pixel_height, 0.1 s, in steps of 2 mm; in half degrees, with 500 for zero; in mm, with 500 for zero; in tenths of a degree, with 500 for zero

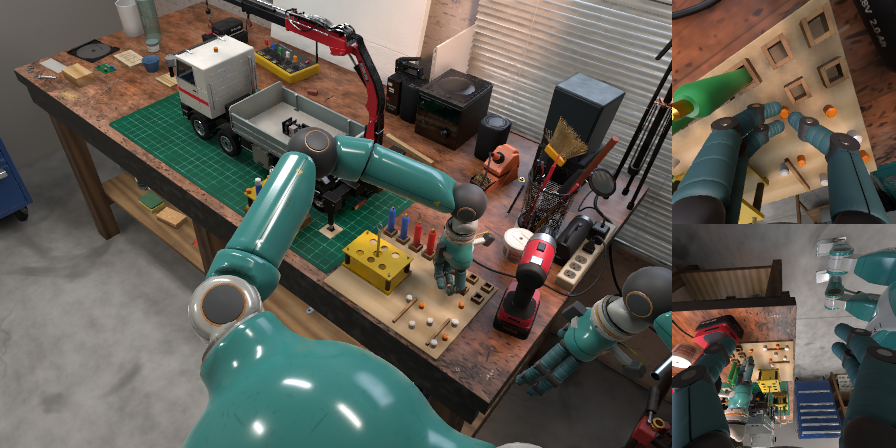R 341 746 478, -25 94 22, -67 0 -74, 110, tips 0 -64 146, 12 63 147, -12 63 147. L 242 889 750, -1 100 0, 28 1 -96, 5, tips 0 13 146, 12 -11 147, -12 -6 147. Base. Camera 1735, 0 69 73, 100 0 0

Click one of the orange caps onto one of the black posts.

R547356495500500500501t500500500i500500500m500500500 L447280429500500500495t500496499i500504499m500500500 B500500500
